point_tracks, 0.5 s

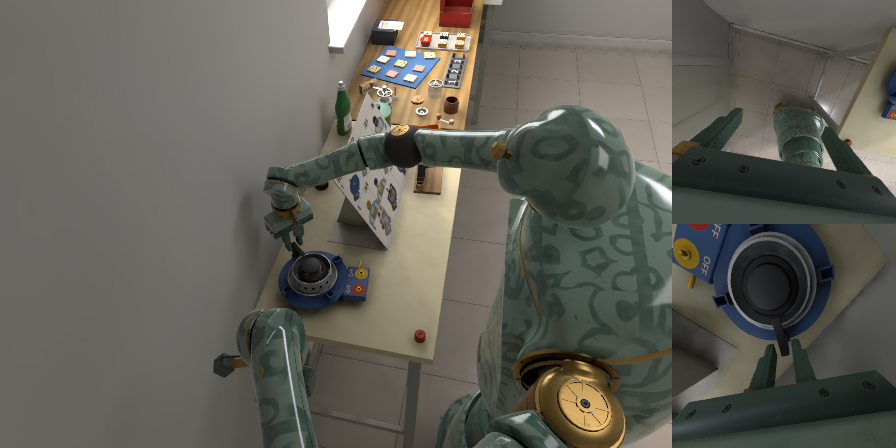R -108 49 1331, 7 67 73, -81 47 -35, 22. L -71 292 845, 7 67 74, 25 -73 64, 110. Base. Camera 1102, -7 -67 -74
0: (286.4, 209.7, 1.242)
1: (299.6, 238.2, 1.338)
2: (286.0, 246.0, 1.323)
10: (280.6, 367.7, 0.757)
11: (303.3, 366.0, 0.887)
12: (278.8, 441.6, 0.804)
base: (0.000, 0.000, 0.000)

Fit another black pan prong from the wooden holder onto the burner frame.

0: (309.6, 182.0, 1.182)
1: (321.2, 213.3, 1.279)
2: (308.4, 222.3, 1.261)
10: (280.9, 367.5, 0.757)
11: (303.6, 365.9, 0.887)
12: (279.0, 441.5, 0.804)
